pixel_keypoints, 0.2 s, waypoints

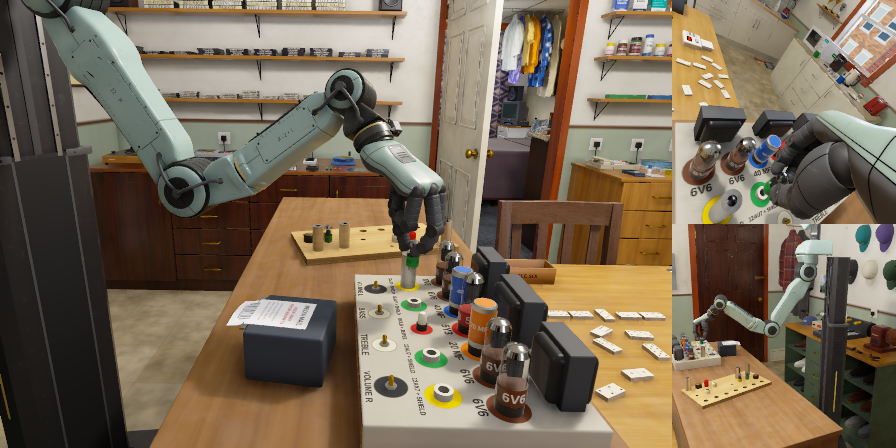R 124 30 718, 1 97 26, 66 18 -73, 10, tips 19 41 149, 31 70 150, 8 71 150, -14 52 67. Base. Camera 388, 1 -96 -29

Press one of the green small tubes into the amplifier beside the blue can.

R579445487573554482582559492t502514496i498493497m500494497r500499500 B500500500
